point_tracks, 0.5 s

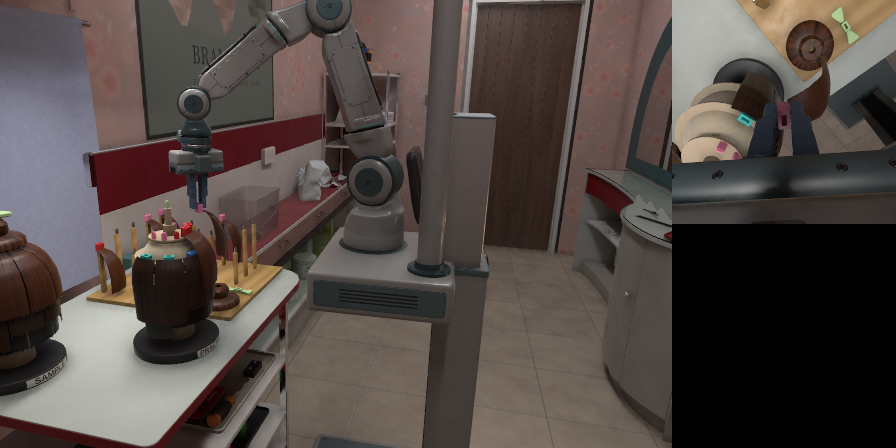R -318 -48 1144, -4 96 26, 76 -14 63, 12. Base. Camera 1355, 2 -96 -27
0: (195.2, 149.7, 1.112)
1: (190.3, 202.7, 1.134)
2: (203.2, 201.2, 1.154)
base: (0.000, 0.000, 0.000)

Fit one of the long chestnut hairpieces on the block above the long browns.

0: (185.6, 147.0, 1.031)
1: (184.2, 204.4, 1.053)
2: (193.8, 202.0, 1.075)
